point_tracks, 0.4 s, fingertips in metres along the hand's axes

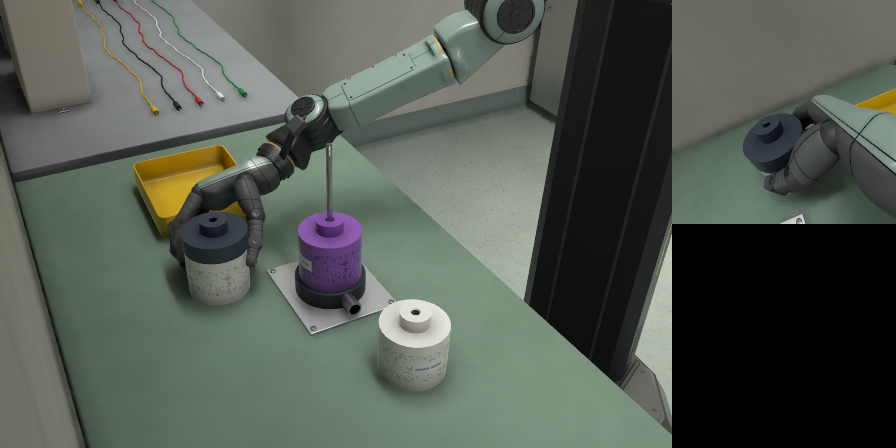R -174 43 1076, -6 93 -35, -100 -4 6, 78, tips 19 6 149, 27 103 150, 5 105 150, -16 100 145. Camera 1516, 0 -83 -56
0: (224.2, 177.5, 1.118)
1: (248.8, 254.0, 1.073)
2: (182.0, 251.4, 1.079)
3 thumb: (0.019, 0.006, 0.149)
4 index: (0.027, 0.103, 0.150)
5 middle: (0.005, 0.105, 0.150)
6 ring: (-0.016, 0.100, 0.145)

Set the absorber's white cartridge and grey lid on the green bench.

0: (224.6, 178.5, 1.119)
1: (249.6, 255.1, 1.074)
2: (182.0, 252.4, 1.080)
4 index: (0.027, 0.104, 0.150)
5 middle: (0.005, 0.106, 0.150)
6 ring: (-0.016, 0.101, 0.145)
